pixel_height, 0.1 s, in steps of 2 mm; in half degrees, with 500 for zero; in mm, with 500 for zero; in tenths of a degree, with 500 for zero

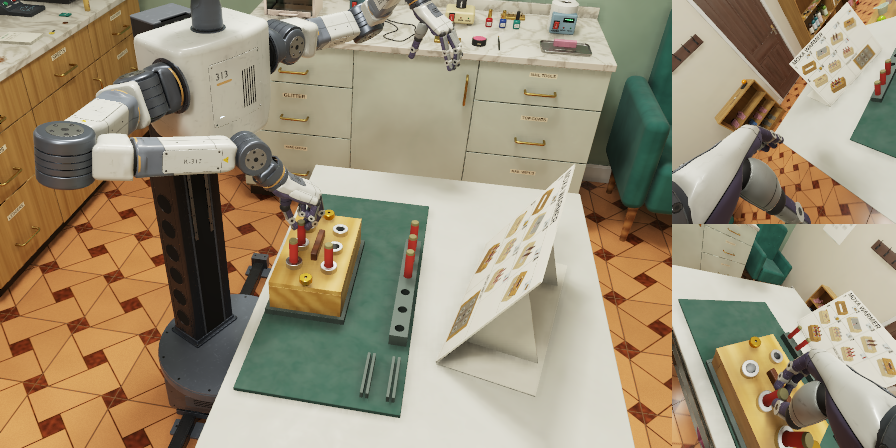R -61 800 1121, 0 100 0, 94 0 33, 10, tips 15 33 124, 24 58 125, 6 58 125, -10 42 56, -22 42 51. L 254 617 1590, 0 100 0, -78 0 62, 96, tips 15 12 123, 21 -106 124, 4 -106 125, -13 -107 122, -28 -104 102. Base. Camera 1810, 1 58 81, 100 -2 0

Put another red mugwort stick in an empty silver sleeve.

R300222505500500500490t500501500r500500500l500500500 L430059596 B500500500
